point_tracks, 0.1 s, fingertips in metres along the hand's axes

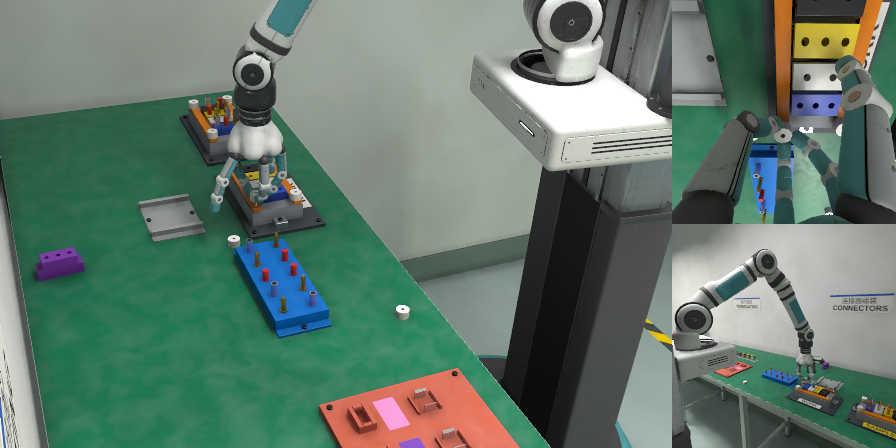R -152 -62 1604, -4 85 53, 86 30 -42, 17, tips 0 -16 146, 90 -29 145, 9 13 146, -10 14 147, -89 -29 145. Base. Camera 884, 3 -85 -53
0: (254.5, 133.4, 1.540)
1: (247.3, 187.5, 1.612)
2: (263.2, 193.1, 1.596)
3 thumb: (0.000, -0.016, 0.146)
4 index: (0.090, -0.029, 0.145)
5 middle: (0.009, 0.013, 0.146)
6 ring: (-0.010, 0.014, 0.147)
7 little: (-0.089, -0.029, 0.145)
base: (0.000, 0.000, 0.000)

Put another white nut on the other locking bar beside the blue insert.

0: (254.9, 136.3, 1.543)
1: (250.8, 191.3, 1.611)
2: (260.3, 194.7, 1.602)
3 thumb: (0.000, -0.004, 0.140)
5 middle: (0.003, 0.006, 0.141)
6 ring: (-0.002, 0.004, 0.140)
